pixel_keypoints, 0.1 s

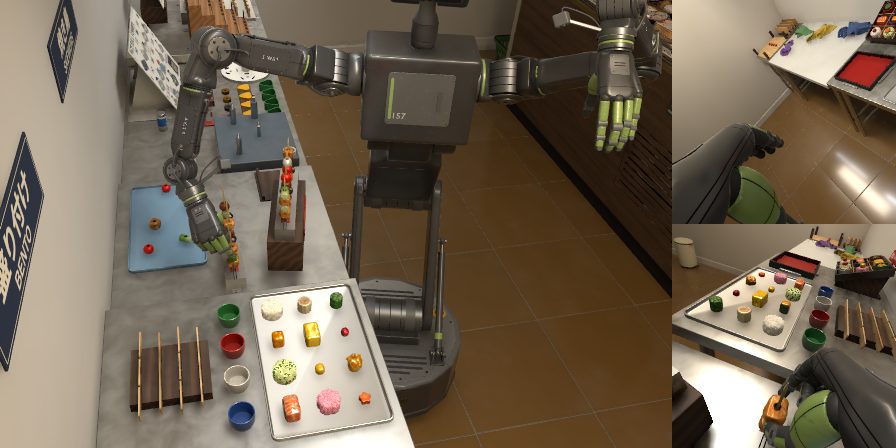R -258 59 1589, 37 66 65, 23 62 -75, 18, tips 15 22 125, 15 66 126, 6 44 69, -10 41 61, -22 40 55. L 483 -180 1217, -3 78 63, 5 -63 78, 96, tips 15 12 123, 21 -106 124, 4 -106 125, -13 -107 122, -28 -104 102. Base. Camera 1161, 3 -78 -63

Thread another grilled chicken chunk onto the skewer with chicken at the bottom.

R361481495385520499387542491t500489500i500515499m500500501r500500501l500500501 L775266500 B500500500
